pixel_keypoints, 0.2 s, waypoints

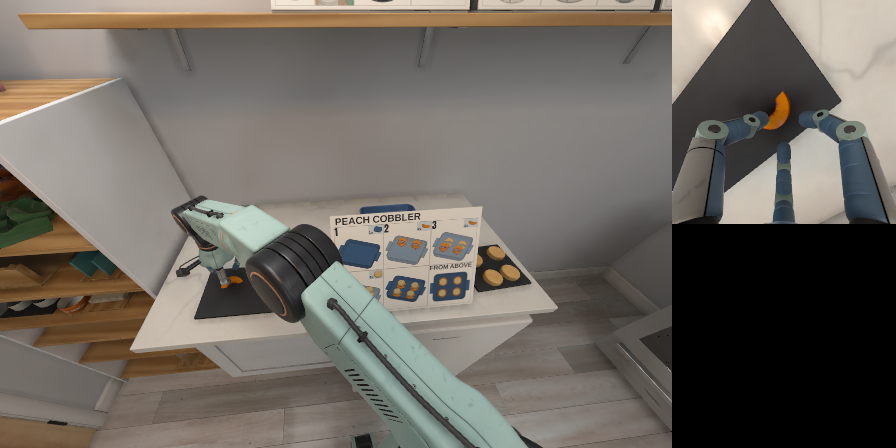R -341 151 701, -8 68 73, -38 -70 60, 41, tips 0 -29 146, 25 14 147, -25 14 147. Base. Camera 656, 0 -72 -69

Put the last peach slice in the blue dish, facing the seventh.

R380538510392586505391558513t500500500i500501500m500500500 B500500500
